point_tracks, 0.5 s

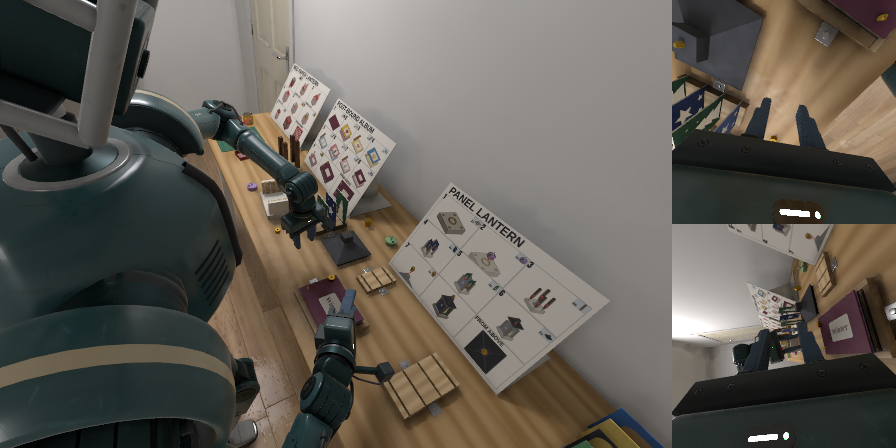R 30 164 644, 22 -47 85, 5 88 47, 36. L -92 47 899, -5 64 76, -76 47 -45, 36. Base. Camera 714, 7 -75 -66
0: (337.2, 350.3, 0.542)
1: (349.3, 292.1, 0.631)
2: (350.2, 312.8, 0.658)
10: (301.9, 211.4, 0.807)
11: (295.1, 244.2, 0.886)
12: (310.8, 234.7, 0.911)
base: (0.000, 0.000, 0.000)

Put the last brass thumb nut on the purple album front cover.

0: (337.0, 350.4, 0.542)
1: (349.2, 292.1, 0.631)
2: (350.1, 312.8, 0.658)
10: (286.9, 201.4, 0.836)
11: (289.1, 235.0, 0.916)
12: (291.4, 219.8, 0.949)
